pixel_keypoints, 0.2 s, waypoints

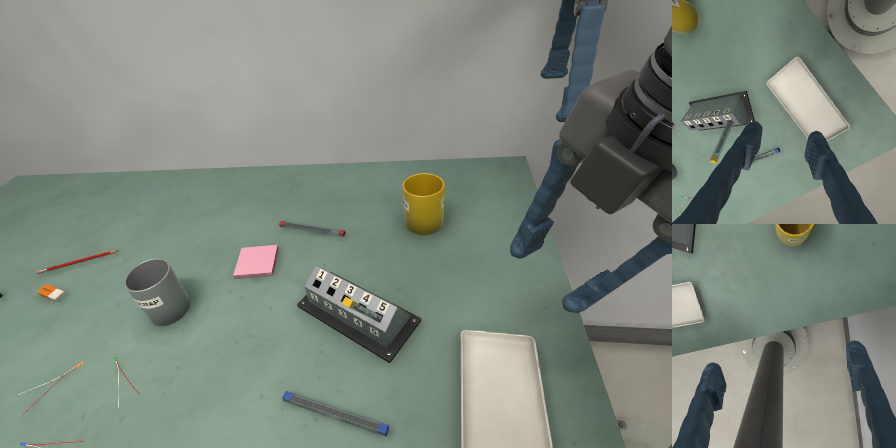R 302 -180 529, 15 76 63, 24 -65 72, 124. L 195 37 353, 0 61 80, 49 69 -53, 46. Camera 533, -15 -76 -63

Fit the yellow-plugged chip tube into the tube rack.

R746148500735334500716268500 L771489535713614583653557519
